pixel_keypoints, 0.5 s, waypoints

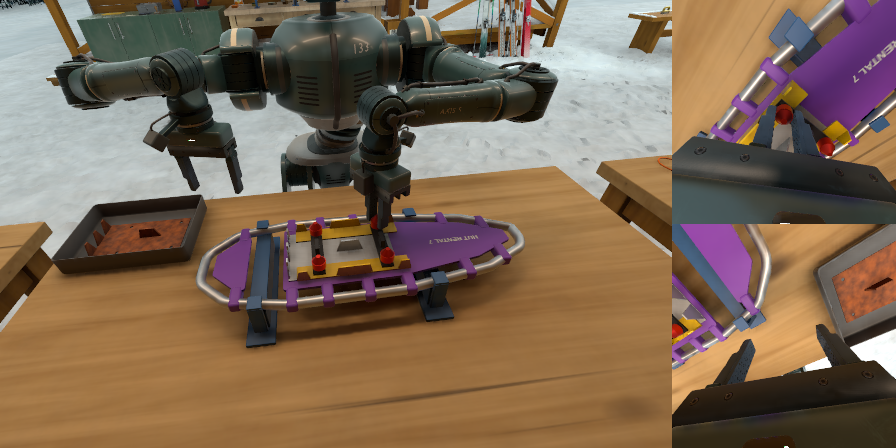R -238 -78 644, 5 77 64, -98 -8 17, 85. L 80 -12 629, 5 77 64, 56 50 -66, 23. Base. Camera 501, -4 -77 -64

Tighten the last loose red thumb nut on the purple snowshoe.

R360354500 L542407499549499496531480504 B500500500
